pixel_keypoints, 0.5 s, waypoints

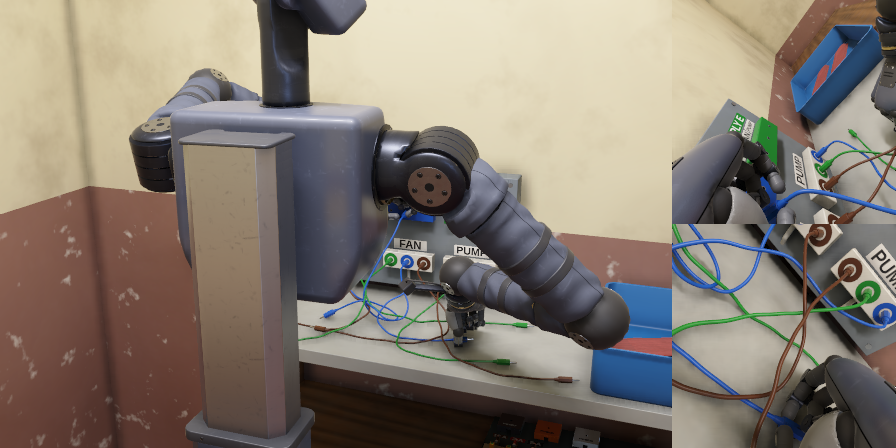R 254 248 1546, 11 95 30, 20 -31 93, 0, tips 18 37 104, 19 57 107, 7 44 66, -9 40 58, -21 40 54. L 154 -11 1686, 42 84 35, -86 24 46, 6, tips 18 -32 106, 18 -62 108, 6 -43 73, -10 -41 64, -22 -39 58. Base. Camera 673, -2 -96 -28

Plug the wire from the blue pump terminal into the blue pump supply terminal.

R618591498622674498623668498t503519489i505479485m500501496r499501498l499501498 L546423500564493499571490501t500495500i501505500m500500500r500501502l501500502 B500500500
